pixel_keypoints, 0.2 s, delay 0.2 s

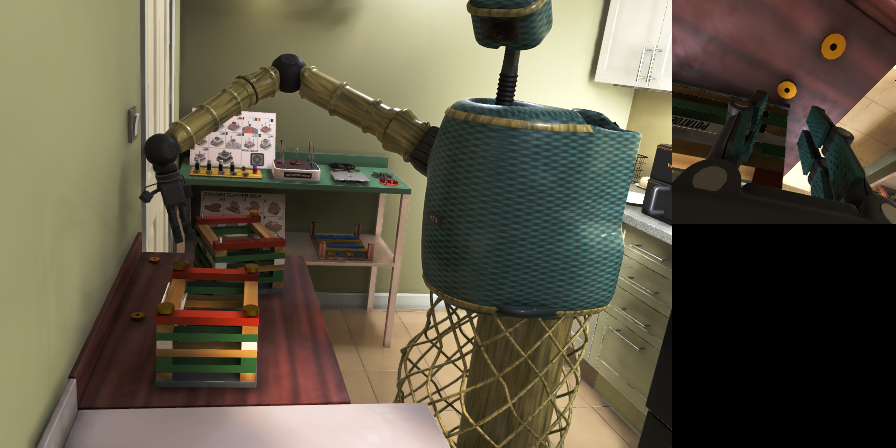R -420 21 1626, 14 92 36, -34 -30 89, 46. Base. Camera 626, 9 -95 -29

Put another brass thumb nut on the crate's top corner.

R336463505348529507345519502 B500500500
